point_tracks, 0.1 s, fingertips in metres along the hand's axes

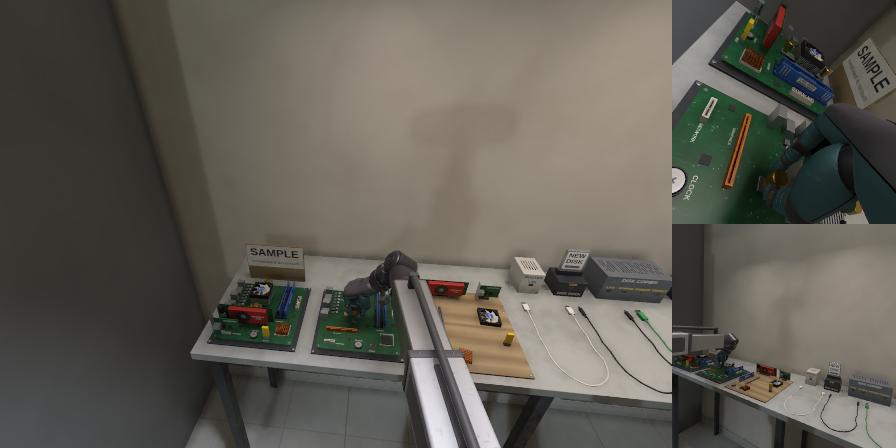R 56 267 975, -2 86 51, -92 -22 33, 0, tips 16 34 123, 18 60 122, 6 34 81, -8 31 74, -18 32 65. Base. Camera 782, 0 -85 -52
0: (355.8, 281.1, 0.914)
1: (356.8, 312.9, 0.971)
2: (350.5, 310.9, 0.978)
3 thumb: (0.016, 0.034, 0.123)
4 index: (0.018, 0.060, 0.122)
5 middle: (0.006, 0.034, 0.081)
6 ring: (-0.008, 0.031, 0.074)
7 little: (-0.018, 0.032, 0.065)
base: (0.000, 0.000, 0.000)

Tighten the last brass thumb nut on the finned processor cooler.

0: (355.7, 281.2, 0.913)
1: (357.2, 313.2, 0.970)
2: (350.0, 310.8, 0.978)
3 thumb: (0.018, 0.030, 0.122)
4 index: (0.015, 0.066, 0.122)
5 middle: (0.007, 0.034, 0.080)
7 little: (-0.018, 0.032, 0.066)
